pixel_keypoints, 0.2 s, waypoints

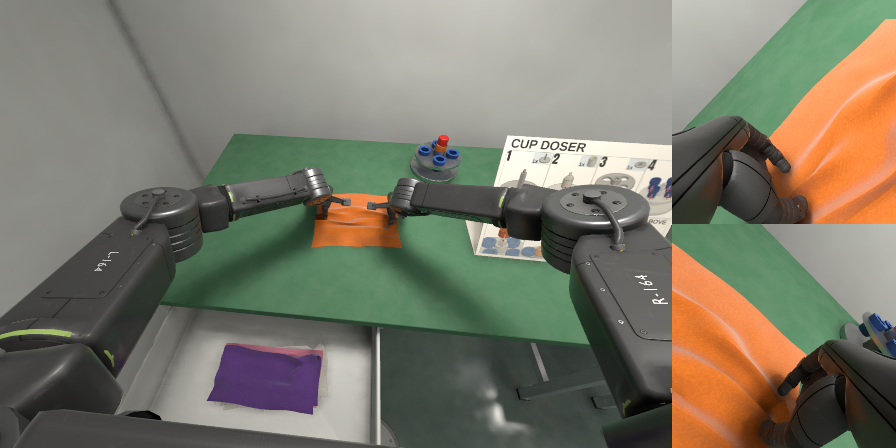R 158 -21 765, 0 64 77, 12 -76 64, 16, tips 13 20 104, 13 60 105, 5 37 60, -8 34 53, -18 33 48. L -28 -42 781, 0 64 77, -12 76 -64, 15, tips 13 -21 104, 13 -59 105, 5 -37 59, -8 -34 53, -18 -33 48. Base. Head 5 50. Camera 1440, 0 -64 -77

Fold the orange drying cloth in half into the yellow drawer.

R561439491553495488553477496t500497500i500502500m500500501r500500501l500500501 L489429493489484490491468498t500505501i500496500m500500501r500500502l500500501 B500500500
